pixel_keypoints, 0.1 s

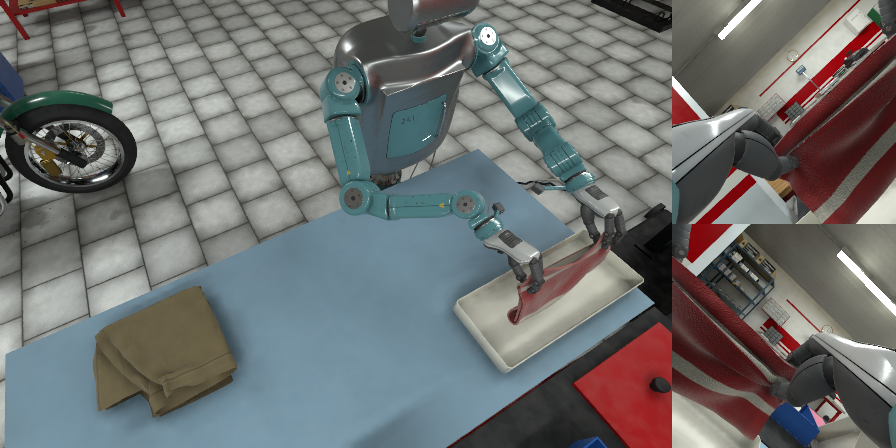R 433 135 817, 36 88 31, 41 15 -90, 4, tips 16 37 124, 23 56 127, 4 56 126. L 641 42 878, 27 92 28, -29 -20 94, 0, tips 18 -40 124, 21 -57 126, 4 -53 123. Base. Camera 956, -2 -59 -81

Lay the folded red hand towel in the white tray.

R685536497694604489701607496t502528488i496477490m500490495 L766470497765538497776542488t500473487i498522490m501505497 B500500500
